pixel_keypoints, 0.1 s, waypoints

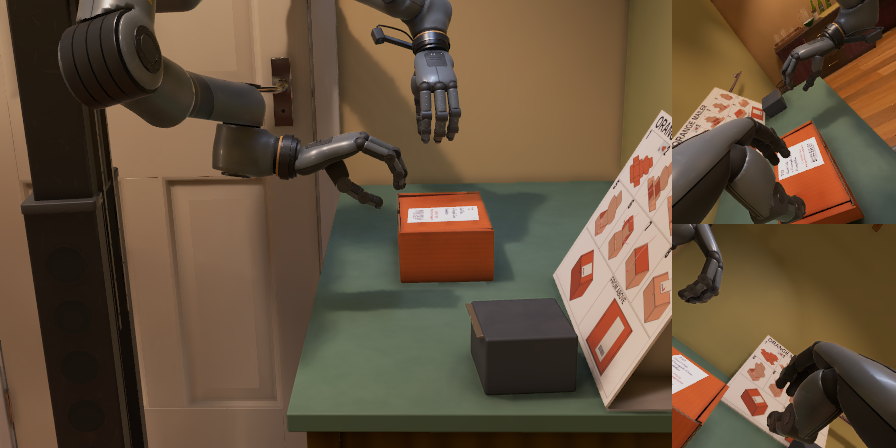R 73 -52 1365, 73 67 17, 69 -68 -26, 30, tips 17 23 123, 26 69 125, 6 70 125, -15 69 121. L 156 -160 1593, 0 96 26, -12 -26 96, 52, tips 17 -12 124, 27 -80 125, 6 -82 125, -16 -81 121. Base. Camera 544, -4 -95 -31

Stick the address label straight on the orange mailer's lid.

R489362500538462499559430500t500499500i500501500m500499499r499501500 L592246505586347503595356506t500500500i500500500m500500500r500500500 B500500500
